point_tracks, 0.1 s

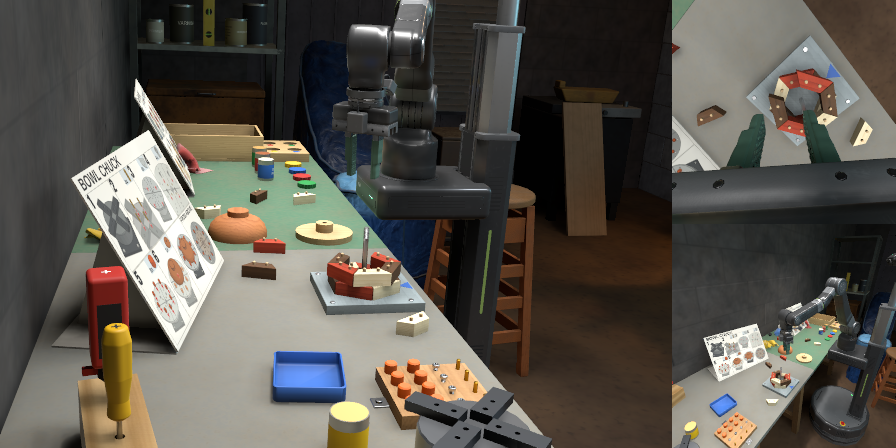R 50 -99 1410, -3 95 32, 90 17 -41, 37. Base. Camera 527, 5 -96 -28
0: (364.6, 104.7, 1.371)
1: (348.2, 167.2, 1.422)
2: (376.1, 171.4, 1.398)
base: (0.000, 0.000, 0.000)

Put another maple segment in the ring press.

0: (339.5, 106.4, 1.418)
1: (322.1, 165.5, 1.477)
2: (356.2, 171.4, 1.442)
